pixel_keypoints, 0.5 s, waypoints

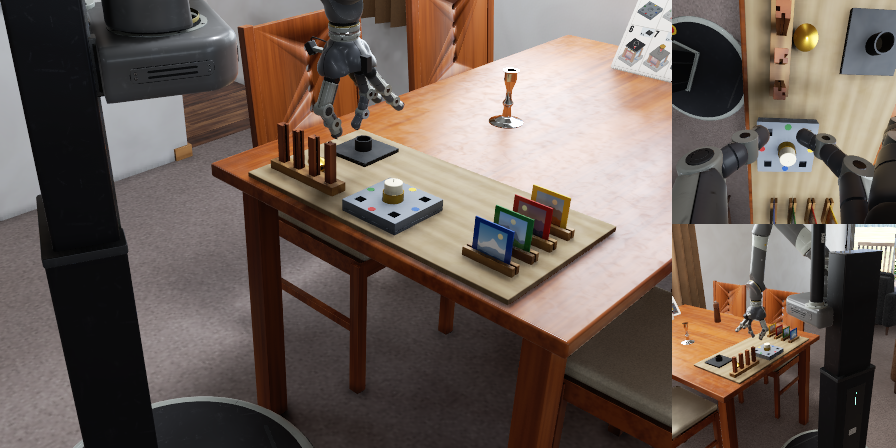R 22 -203 1569, 3 86 51, 72 -38 59, 32, tips 0 -30 175, 30 121 160, 0 25 178, -30 121 160. Base. Camera 765, -1 -87 -49

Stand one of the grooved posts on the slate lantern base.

R487269521483358522499347519t500502501i500502498m500501500r500504497 B500500500
